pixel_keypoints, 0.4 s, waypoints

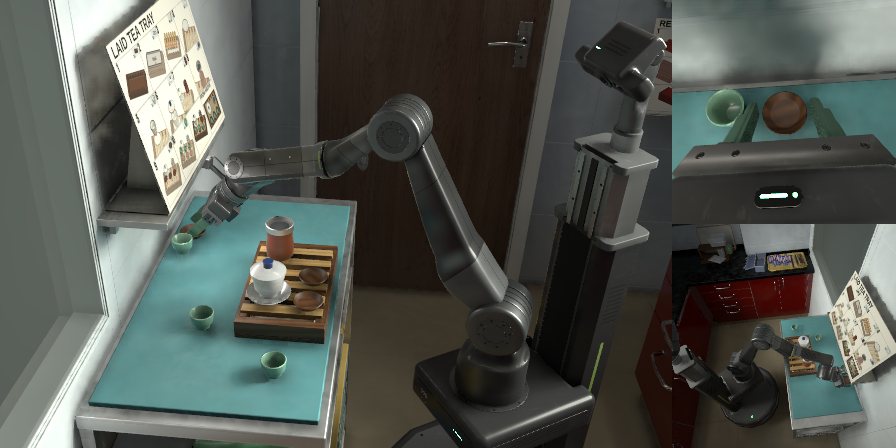R -324 6 1684, -71 57 40, 7 -52 85, 66. Base. Camera 927, 2 -85 -52

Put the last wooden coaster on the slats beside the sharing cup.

R392458501353519501362490501
